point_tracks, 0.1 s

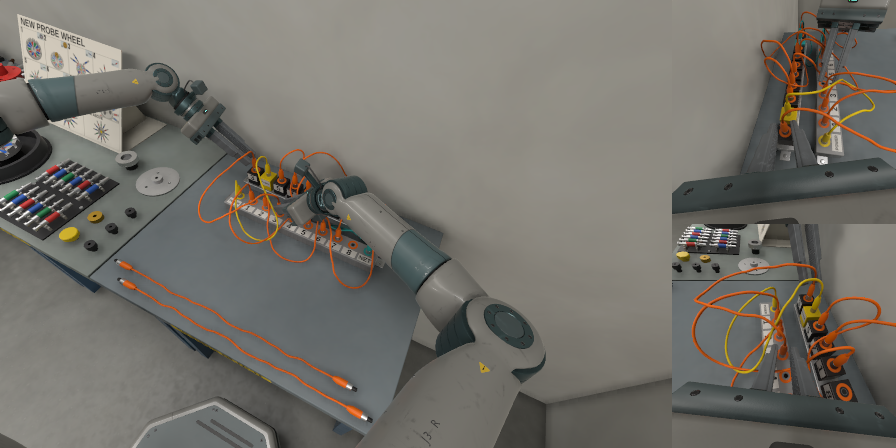R -137 -47 789, -60 3 80, 65 -58 50, 22. L -247 -189 845, 65 56 52, -18 77 -61, 24. Base. Camera 682, 8 -61 -79
0: (306.7, 201.1, 0.693)
1: (276.9, 209.6, 0.778)
2: (288.6, 200.9, 0.800)
10: (210.3, 124.7, 0.782)
11: (244.3, 160.9, 0.832)
12: (249.8, 150.9, 0.858)
base: (0.000, 0.000, 0.000)

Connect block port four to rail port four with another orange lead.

0: (309.4, 187.5, 0.633)
1: (278.9, 201.7, 0.721)
2: (291.3, 192.3, 0.742)
10: (198.8, 108.6, 0.731)
11: (233.6, 149.7, 0.786)
12: (240.0, 139.5, 0.812)
